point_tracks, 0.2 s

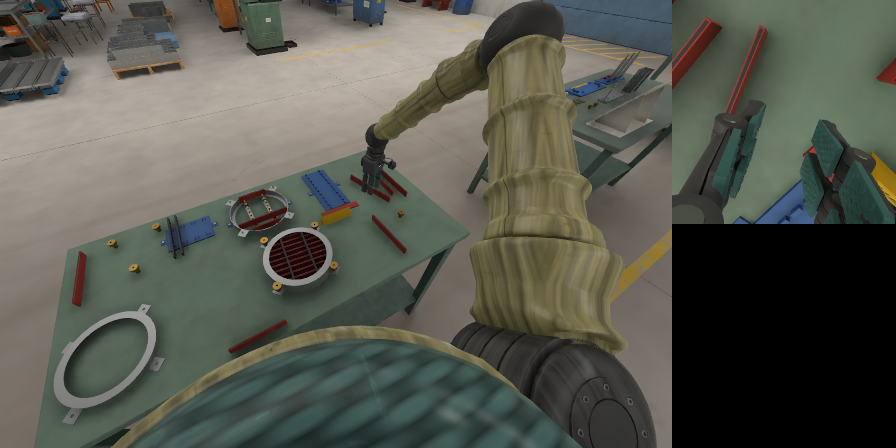R 147 -159 1050, 0 65 76, -58 61 -53, 42. Base. Camera 776, 0 -65 -76
0: (372.9, 161.5, 0.960)
1: (373.3, 181.5, 1.067)
2: (365.9, 189.3, 1.034)
base: (0.000, 0.000, 0.000)

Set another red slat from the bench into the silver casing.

0: (383.3, 159.8, 0.968)
1: (383.2, 180.1, 1.074)
2: (374.8, 187.2, 1.044)
